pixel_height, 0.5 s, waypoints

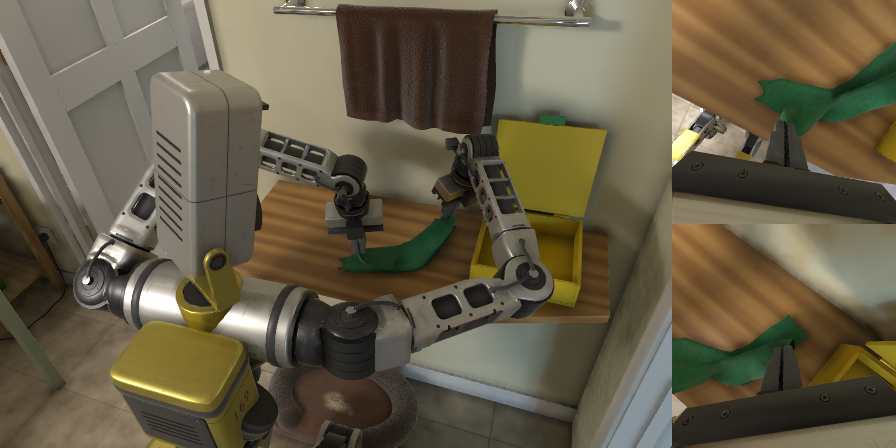R 200 729 925, -18 93 32, 88 0 48, 2. L -6 728 814, 6 99 16, 100 -5 -5, 3. Base. Camera 816, -5 63 78, 100 8 0

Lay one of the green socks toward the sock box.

R450210085500501499498 L360247086500501500498 B500500500
